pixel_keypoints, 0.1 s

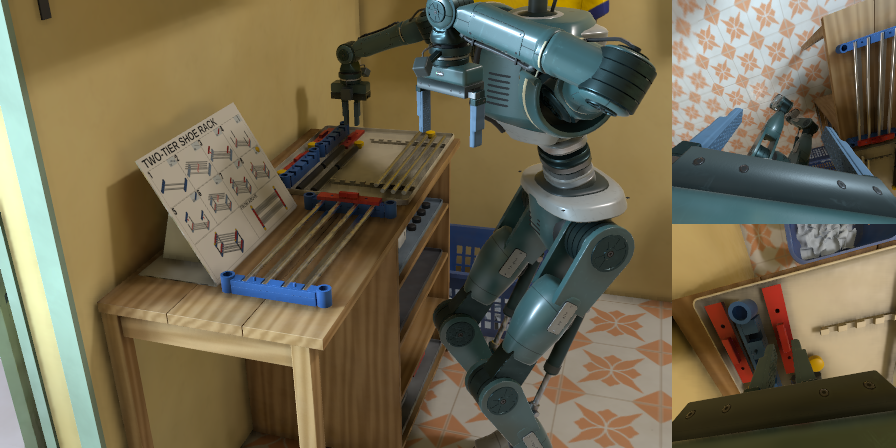R 48 -313 2387, 4 91 42, 94 11 -34, 22. L 196 -159 1352, 6 90 42, -62 -30 72, 110. Base. Camera 784, -5 -91 -42

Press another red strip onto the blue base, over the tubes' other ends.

R513294502 L612259500 B500500500
